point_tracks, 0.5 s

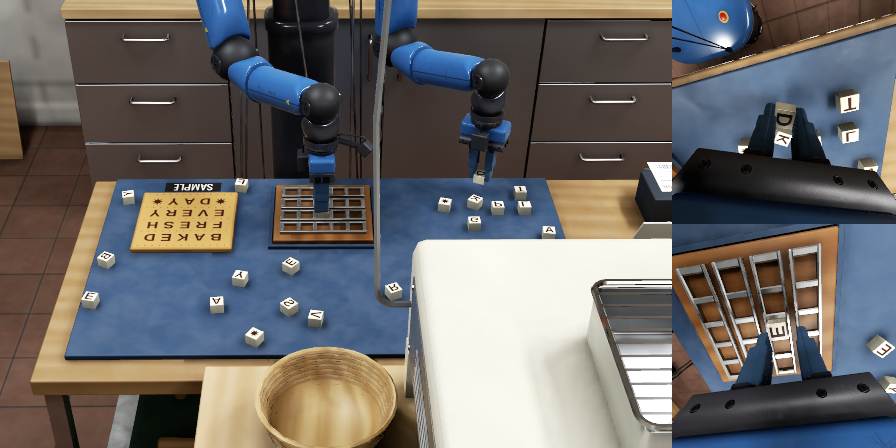R -30 -47 1997, -1 81 59, 5 58 -81, 32. L 307 -110 2104, -1 81 59, 91 25 -33, 23. Base. Camera 1203, 1 -81 -58
0: (320.2, 148.5, 1.926)
1: (319.5, 192.3, 2.018)
2: (320.6, 206.9, 1.976)
10: (485.2, 121.8, 2.033)
11: (489.6, 173.4, 2.097)
12: (470.2, 168.7, 2.111)
base: (0.000, 0.000, 0.000)

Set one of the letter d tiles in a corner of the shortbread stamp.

0: (290.1, 167.0, 1.857)
1: (277.2, 213.4, 1.942)
2: (294.8, 229.2, 1.899)
10: (444.7, 125.4, 1.978)
11: (445.2, 175.4, 2.050)
12: (435.8, 176.6, 2.046)
